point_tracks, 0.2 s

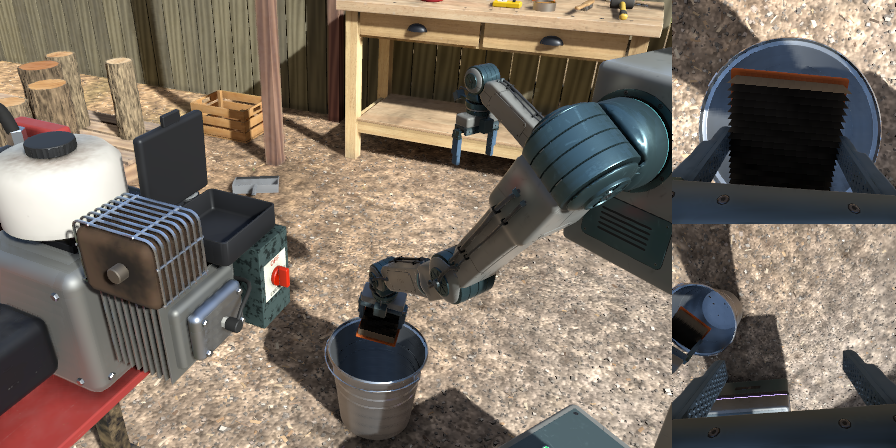R 370 -186 1583, 0 87 50, 85 -26 45, 110. L 122 255 1583, -1 64 76, 95 24 -20, 97. Camera 1381, 0 -87 -50
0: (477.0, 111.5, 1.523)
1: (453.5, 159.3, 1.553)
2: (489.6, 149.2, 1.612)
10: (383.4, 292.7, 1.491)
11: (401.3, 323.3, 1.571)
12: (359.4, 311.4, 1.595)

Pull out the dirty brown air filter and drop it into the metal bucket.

0: (477.3, 112.4, 1.523)
1: (453.8, 160.2, 1.554)
2: (489.9, 150.0, 1.612)
10: (383.2, 293.6, 1.492)
11: (399.2, 323.6, 1.573)
12: (361.2, 312.7, 1.594)
